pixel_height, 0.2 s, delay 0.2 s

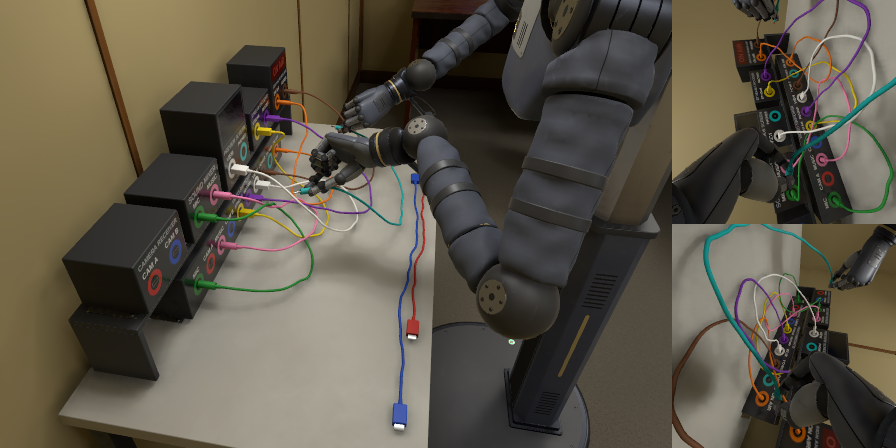R 18 552 1099, -75 56 34, -42 -1 -91, 0, tips 14 35 125, 17 56 126, 7 44 66, -10 42 58, -22 41 52. L -43 488 736, -77 55 -33, 41 3 -91, 0, tips 13 -37 125, 17 -57 126, 7 -44 65, -10 -42 58, -22 -41 53. Base. Camera 673, 0 61 79, 100 0 0

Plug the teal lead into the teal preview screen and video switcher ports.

R319130116500476499501t501511497i501490497m500501499r500500499l500500500 L310162189498532498501t503487496i502512495m500499498r500499498l501500499 B500500500
